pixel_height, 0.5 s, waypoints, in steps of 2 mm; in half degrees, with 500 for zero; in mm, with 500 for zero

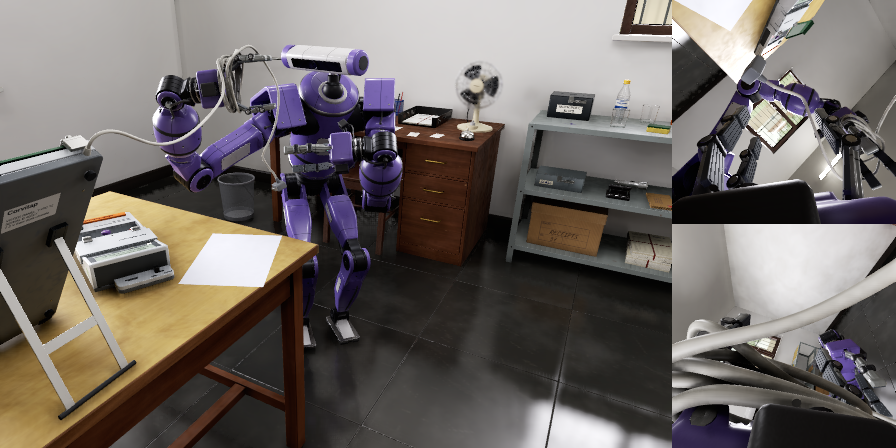R -167 161 1236, 99 -13 -9, 12 99 -9, 101. L -112 361 1299, -99 12 9, -14 -49 -86, 90. Camera 1376, 0 40 92, 100 -1 0

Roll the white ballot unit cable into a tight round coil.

R266081608500501500503 L293154508
